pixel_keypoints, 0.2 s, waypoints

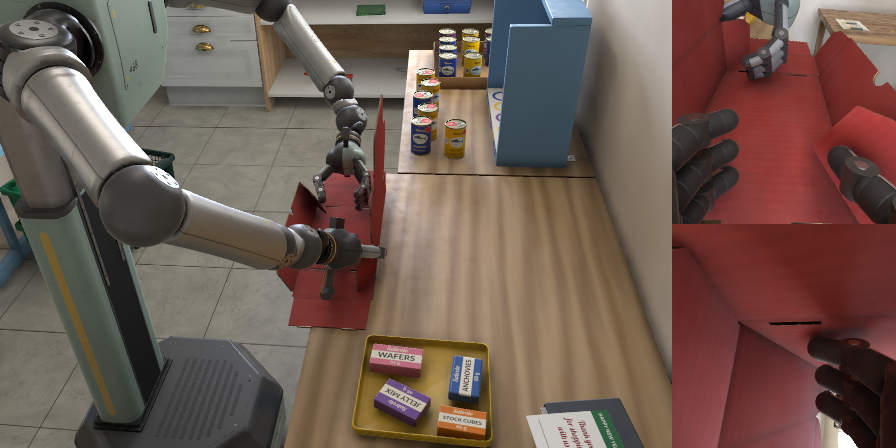R 56 52 1302, 51 6 86, -86 -8 51, 49, tips 0 -37 145, 23 25 144, 0 30 146, -23 30 146. L 10 -59 1448, -12 82 -56, -99 -4 15, 62, tips 0 40 145, 23 -40 147, 0 -40 147, -23 -40 147. Base. Camera 1642, -5 -81 -58

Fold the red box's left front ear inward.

R495545503540551503513546502t500502500i500505503m500500500r500500500 L509406488478464492518470485t500501500i500500500m500500500r500500500 B500500500
